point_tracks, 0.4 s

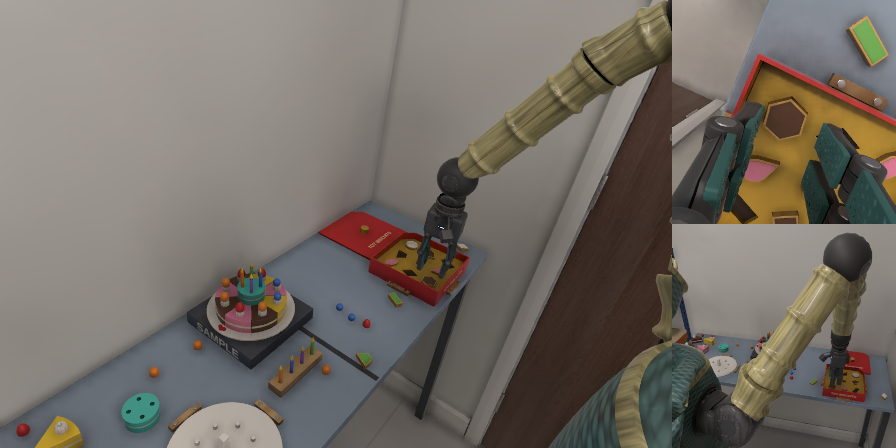R 237 94 1081, -10 84 54, -88 -33 35, 42. Base. Camera 714, 10 -84 -53
0: (444.6, 220.3, 1.017)
1: (445.3, 266.8, 1.071)
2: (421.0, 257.5, 1.092)
base: (0.000, 0.000, 0.000)

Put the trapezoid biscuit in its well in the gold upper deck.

0: (433.3, 229.0, 0.963)
1: (434.3, 279.8, 1.009)
2: (409.8, 265.4, 1.045)
